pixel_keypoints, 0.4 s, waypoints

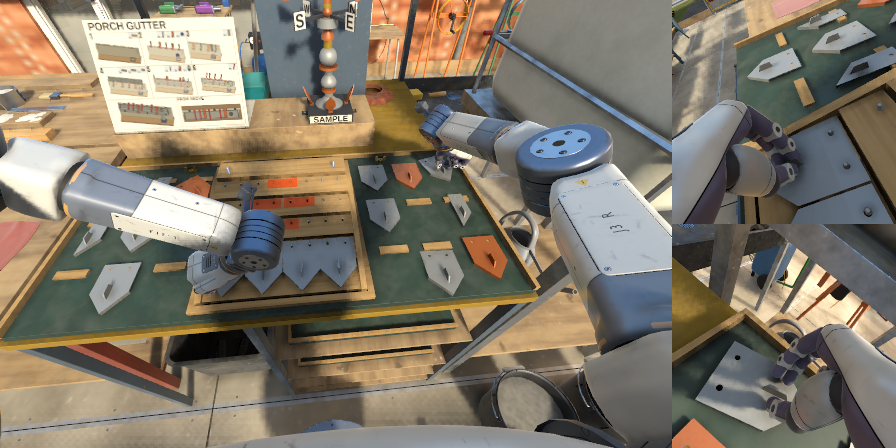R 331 -180 832, -2 49 87, 93 -31 19, 20, tips 15 29 124, 23 65 125, 7 64 125, -10 40 66, -22 39 59. L -238 101 567, -10 40 91, 98 -11 15, 0, tips 15 -41 124, 25 -53 125, 6 -55 124, -10 -43 56, -22 -41 51. Base. Camera 559, 0 -65 -76

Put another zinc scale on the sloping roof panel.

R621367503601414504609411501t500505500i500495500m500496500r500500500l500500499 L367544500393569501380571499t501500500i500501500m500501500r500500500l501501501 B500500500
